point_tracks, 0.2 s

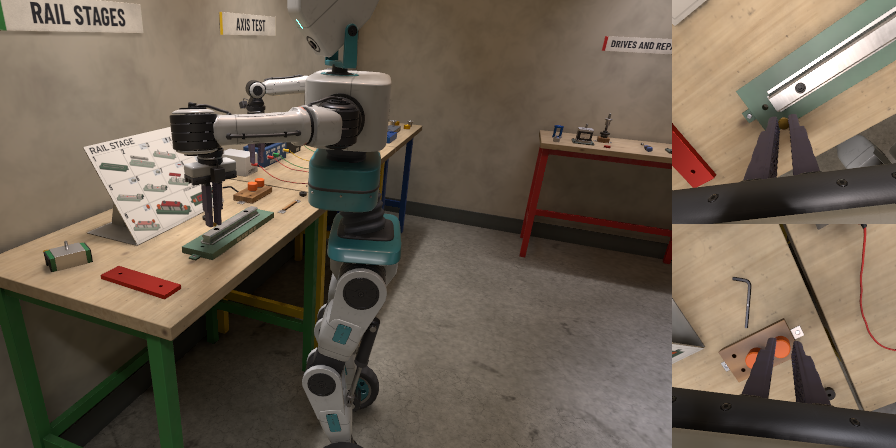R -301 -244 1769, -5 92 38, 83 -18 53, 22. L -336 -8 1277, -5 93 38, 72 -23 66, 14. Base. Camera 588, 5 -92 -38
0: (255.2, 127.1, 1.723)
1: (250.6, 159.3, 1.757)
2: (260.9, 158.2, 1.780)
10: (210.3, 177.9, 1.232)
11: (218.1, 218.6, 1.288)
12: (206.9, 221.4, 1.266)
base: (0.000, 0.000, 0.000)

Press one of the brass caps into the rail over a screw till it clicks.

0: (255.3, 127.2, 1.723)
1: (250.7, 159.5, 1.758)
2: (261.0, 158.3, 1.780)
10: (211.7, 171.9, 1.264)
11: (217.5, 212.4, 1.316)
12: (210.7, 213.8, 1.304)
